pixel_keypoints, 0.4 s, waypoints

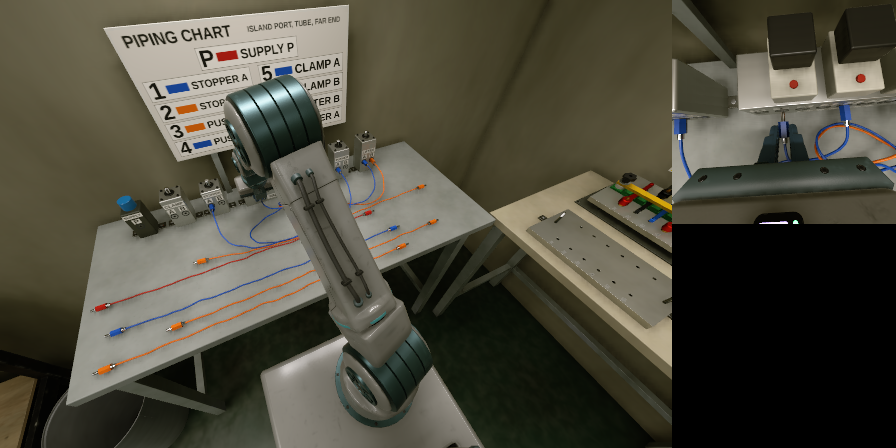R -249 -90 841, -17 31 94, 91 -32 27, 13. Base. Head -24 49. Camera 638, 0 -65 -76

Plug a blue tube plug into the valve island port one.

R418430508420457509426454505 B500500500
